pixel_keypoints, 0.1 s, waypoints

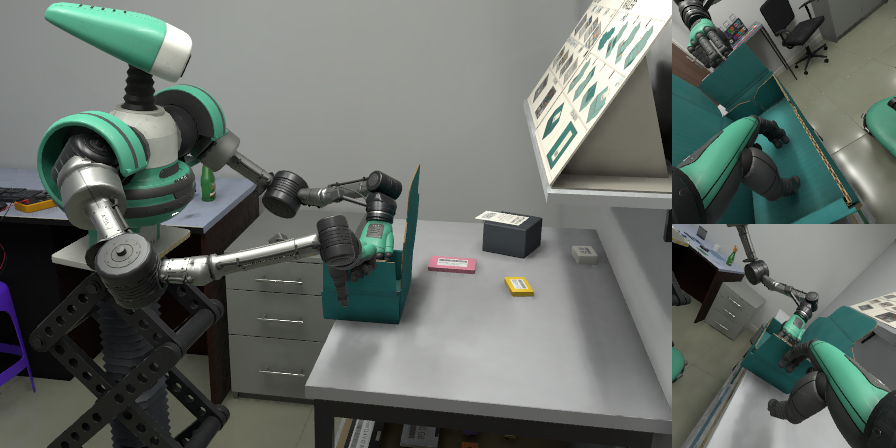R 20 116 1381, 9 80 60, 18 -60 78, 49, tips 15 15 124, 24 79 125, 7 79 125, -10 40 66, -22 39 60. L 64 131 1624, -3 95 31, 21 -29 93, 52, tips 15 -14 124, 24 -80 125, 6 -81 125, -10 -40 66, -21 -39 60. Base. Camera 636, -1 -95 -30

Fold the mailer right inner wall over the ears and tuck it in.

R508508513509603511516563514t500500500i500500500m500500500r500499500l500500500 L531514500531582503525603500t500500500i500500500m500494503r500500499l500500500 B500500499
